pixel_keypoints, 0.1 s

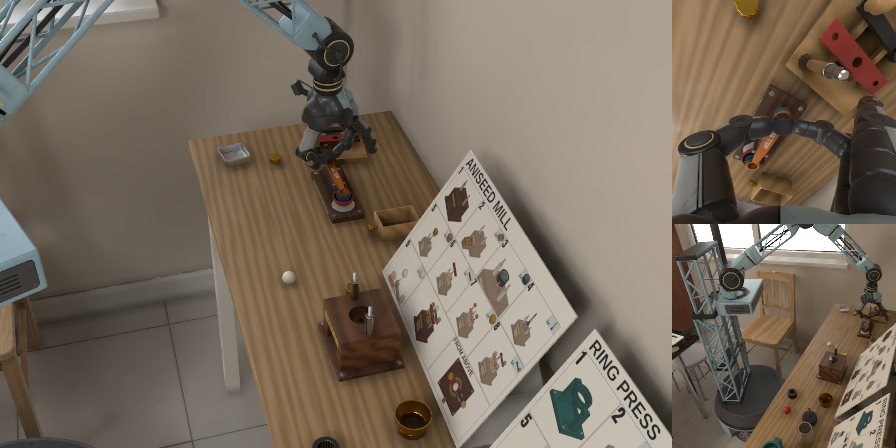R -13 -139 1892, 2 75 66, 73 -46 50, 22, tips 0 -25 157, 30 103 173, 0 20 160, -30 96 176. Camera 1156, 1 -77 -64

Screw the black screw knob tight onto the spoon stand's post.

R491330501487404504498399496t500505498i500505496m500491496r500500500
